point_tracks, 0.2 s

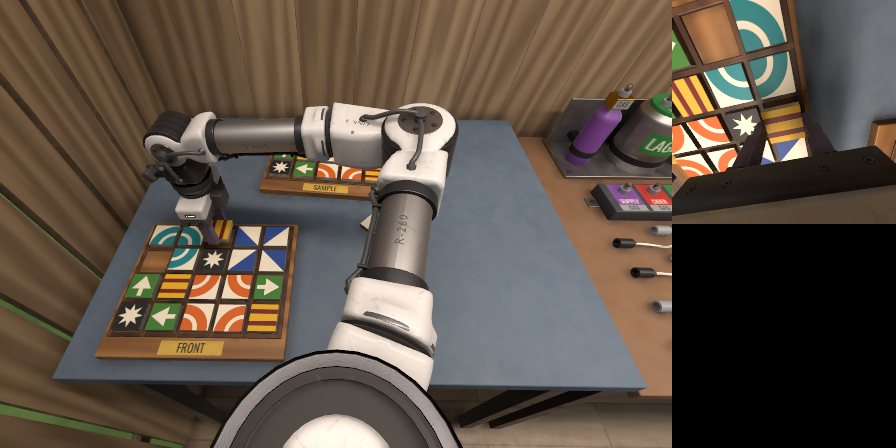R -247 7 675, 0 61 79, 1 -79 61, 49. Base. Head 0 52. Camera 594, 0 -62 -79
0: (195.4, 185.7, 0.580)
1: (211.4, 240.2, 0.654)
2: (219.2, 213.4, 0.696)
base: (0.000, 0.000, 0.000)
head: (0.001, 0.907)

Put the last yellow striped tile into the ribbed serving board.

0: (196.2, 186.9, 0.582)
1: (212.5, 239.0, 0.659)
2: (219.1, 216.1, 0.695)
